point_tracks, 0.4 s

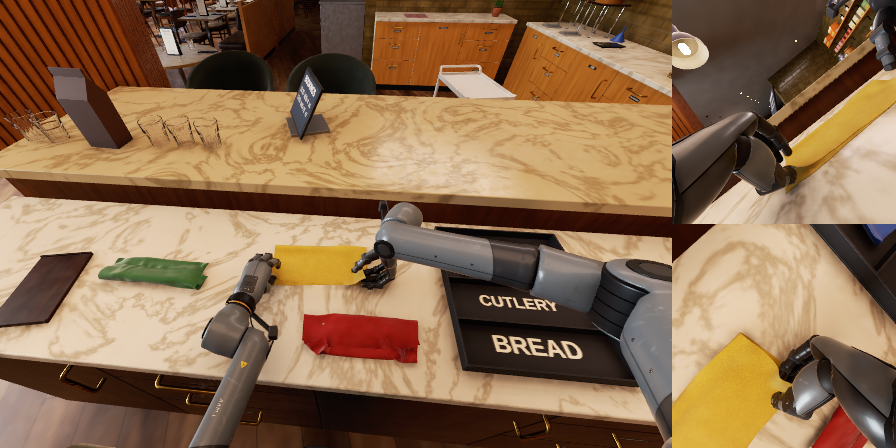R 67 131 731, -74 46 48, 67 53 52, 16, tips 17 30 124, 25 64 124, 6 62 124, -14 64 121. L -171 132 734, 11 6 99, -14 99 -4, 16, tips 17 -31 123, 25 -64 125, 6 -64 125, -14 -63 121. Base. Head 6 46. Camera 644, 0 -70 -72
0: (397.5, 253.1, 0.673)
1: (355.5, 268.2, 0.722)
2: (363.8, 274.0, 0.741)
3: (0.017, 0.030, 0.124)
4: (0.025, 0.064, 0.124)
5: (0.006, 0.062, 0.124)
6: (-0.014, 0.064, 0.121)
10: (254.4, 277.5, 0.615)
11: (271.4, 277.8, 0.734)
12: (273.4, 264.6, 0.735)
13: (0.017, -0.031, 0.123)
14: (0.025, -0.064, 0.125)
15: (0.006, -0.064, 0.125)
16: (-0.014, -0.063, 0.121)
base: (0.000, 0.000, 0.000)
head: (0.098, 0.799)

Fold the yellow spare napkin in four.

0: (399.0, 254.1, 0.673)
1: (356.7, 268.9, 0.721)
2: (365.5, 275.1, 0.741)
4: (0.025, 0.063, 0.124)
5: (0.006, 0.068, 0.126)
10: (253.9, 278.5, 0.615)
11: (271.0, 279.0, 0.733)
12: (273.1, 265.2, 0.735)
13: (0.017, -0.028, 0.124)
15: (0.006, -0.063, 0.124)
